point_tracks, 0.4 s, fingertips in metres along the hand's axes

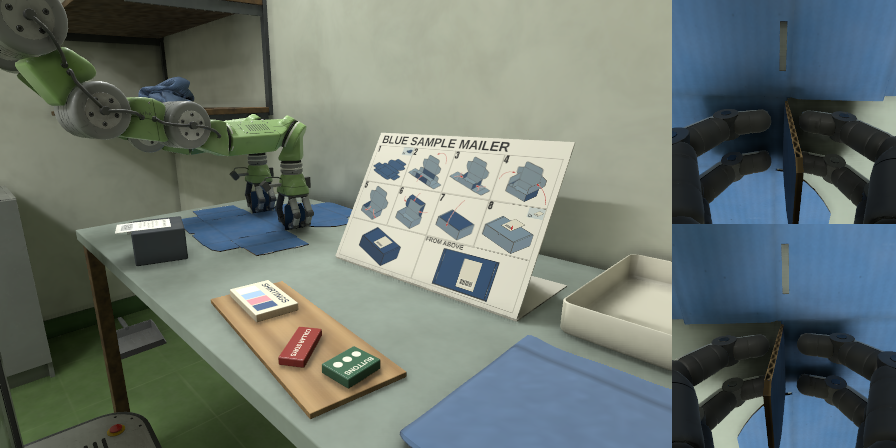R -114 8 1231, 2 96 26, -54 -21 82, 20, tips 18 -18 131, 18 18 131, -18 18 131, -18 -18 131. L -238 -41 1417, 2 96 27, -54 -21 82, 20, tips 18 18 131, 18 -18 130, -18 -18 130, -18 18 130. Base. Camera 1141, -2 -96 -27
0: (291.3, 182.8, 1.199)
1: (296.8, 227.5, 1.215)
2: (290.2, 224.4, 1.247)
3 thumb: (0.018, -0.018, 0.131)
4 index: (0.018, 0.018, 0.131)
5 middle: (-0.018, 0.018, 0.131)
6 ring: (-0.018, -0.018, 0.131)
10: (257.4, 172.4, 1.385)
11: (257.5, 208.9, 1.433)
12: (262.5, 211.2, 1.401)
13 thumb: (0.018, 0.018, 0.131)
14 index: (0.018, -0.018, 0.130)
15 middle: (-0.018, -0.018, 0.130)
16 ring: (-0.018, 0.018, 0.130)
base: (0.000, 0.000, 0.000)

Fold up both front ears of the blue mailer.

0: (285.3, 172.9, 1.177)
1: (291.9, 219.3, 1.190)
2: (281.9, 213.9, 1.238)
3 thumb: (0.018, -0.028, 0.132)
4 index: (0.018, 0.028, 0.131)
5 middle: (-0.018, 0.028, 0.131)
6 ring: (-0.018, -0.027, 0.131)
10: (250.5, 163.2, 1.372)
11: (250.3, 200.4, 1.424)
12: (257.6, 202.9, 1.375)
13 thumb: (0.018, 0.028, 0.131)
14 index: (0.018, -0.028, 0.131)
15 middle: (-0.018, -0.028, 0.131)
16 ring: (-0.018, 0.028, 0.131)
